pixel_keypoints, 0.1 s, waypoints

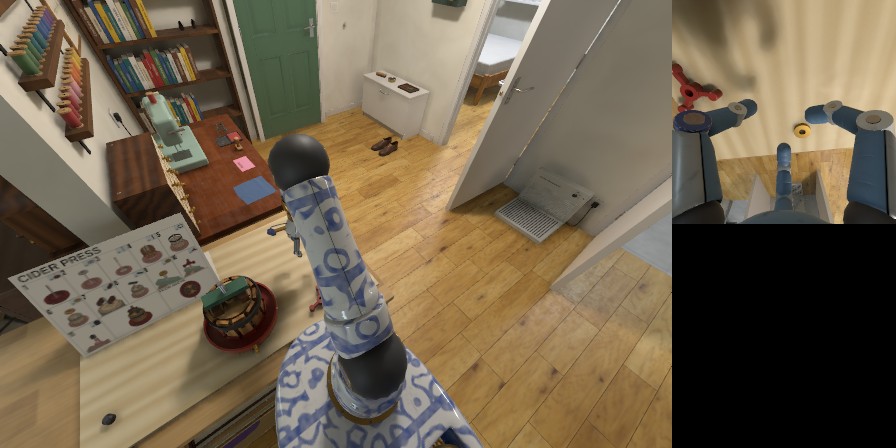R -122 75 907, 1 67 74, 9 -74 66, 57, tips 0 -42 144, 29 17 135, -29 17 135. Base. Camera 856, 0 -66 -75

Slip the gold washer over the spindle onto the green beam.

R481493599480531601485515582t500510494i495498496m506496496 B500499500
